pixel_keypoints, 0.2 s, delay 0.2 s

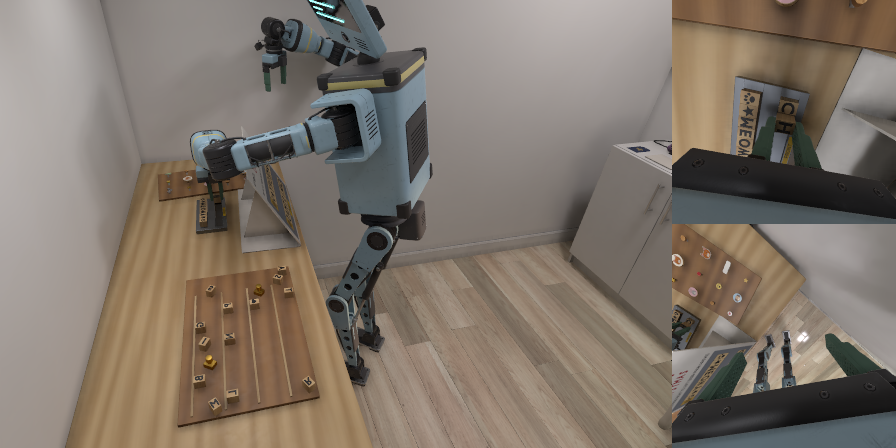R -240 -558 1707, -2 83 56, 40 -50 77, 110. L -440 -102 1574, -2 83 56, 97 -12 22, 24. Base. Camera 849, 2 -83 -56

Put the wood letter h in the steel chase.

R438244500 L376416503386459502377460503 B500500500
